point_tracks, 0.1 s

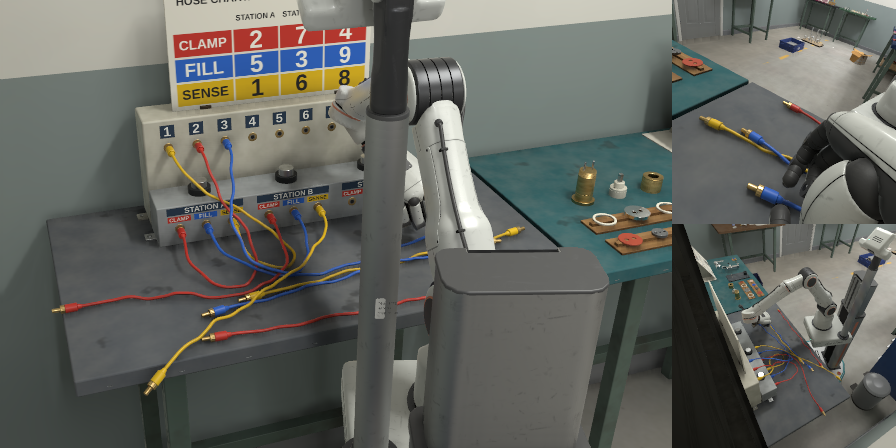R 196 -5 1847, 27 73 63, 56 41 -72, 11, tips 24 43 154, 25 90 156, 9 62 105, -14 57 94, -30 56 85. Base. Camera 926, 2 -87 -49
0: (415.2, 177.3, 1.772)
1: (422.7, 217.6, 1.858)
2: (432.1, 223.6, 1.836)
3: (0.024, 0.043, 0.154)
4: (0.025, 0.090, 0.156)
5: (0.009, 0.062, 0.105)
6: (-0.014, 0.057, 0.094)
7: (-0.030, 0.056, 0.085)
base: (0.000, 0.000, 0.000)

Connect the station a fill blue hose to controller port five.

0: (420.7, 183.8, 1.773)
1: (428.4, 224.0, 1.858)
2: (436.8, 229.5, 1.838)
3: (0.024, 0.045, 0.154)
4: (0.025, 0.087, 0.156)
6: (-0.014, 0.058, 0.093)
7: (-0.030, 0.055, 0.084)
